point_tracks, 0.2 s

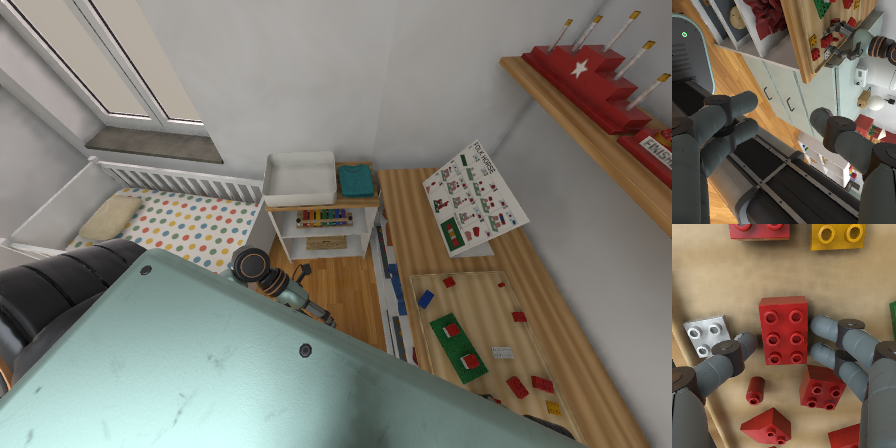R 422 561 644, 0 54 84, 0 -84 54, 40, tips 0 -29 146, 12 28 147, -12 28 146. L -31 240 554, 63 68 37, 62 -14 -77, 39, tips 0 29 146, 12 -28 147, -12 -28 147. Base. Camera 868, 0 -54 -84
0: (508.9, 427.6, 0.543)
1: (485.5, 432.2, 0.628)
2: (477.9, 404.7, 0.661)
3: (0.000, -0.029, 0.146)
4: (0.012, 0.028, 0.147)
5: (-0.012, 0.028, 0.146)
10: (288.2, 292.5, 0.509)
11: (329.7, 322.3, 0.531)
12: (315.9, 317.7, 0.577)
13: (0.000, 0.029, 0.146)
14: (0.012, -0.028, 0.147)
15: (-0.012, -0.028, 0.147)
base: (0.000, 0.000, 0.000)

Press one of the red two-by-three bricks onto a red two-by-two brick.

0: (509.1, 427.5, 0.543)
1: (485.2, 430.7, 0.630)
2: (478.4, 405.9, 0.659)
3: (0.000, -0.024, 0.146)
4: (0.012, 0.024, 0.147)
5: (-0.012, 0.024, 0.146)
10: (288.2, 292.6, 0.510)
11: (329.7, 322.4, 0.531)
12: (316.0, 317.8, 0.577)
14: (0.012, -0.028, 0.146)
15: (-0.012, -0.028, 0.146)
